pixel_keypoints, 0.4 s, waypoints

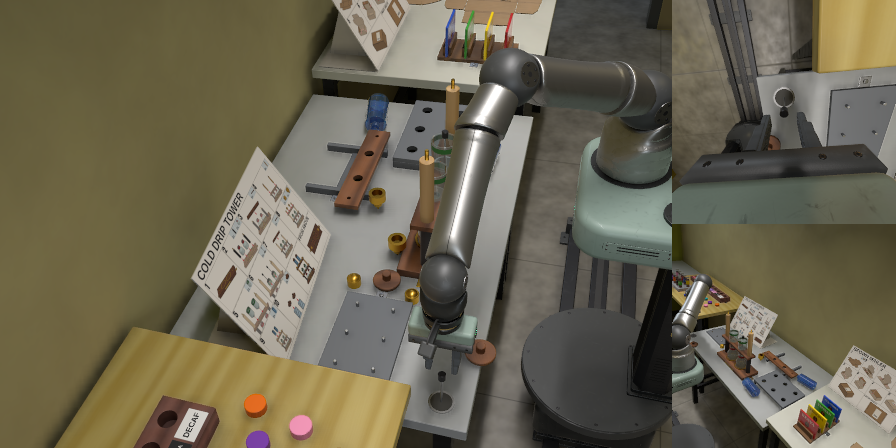R 191 252 1328, 8 74 67, -95 -15 28, 36. Camera 1217, -8 -74 -67

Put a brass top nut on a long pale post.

R605662519
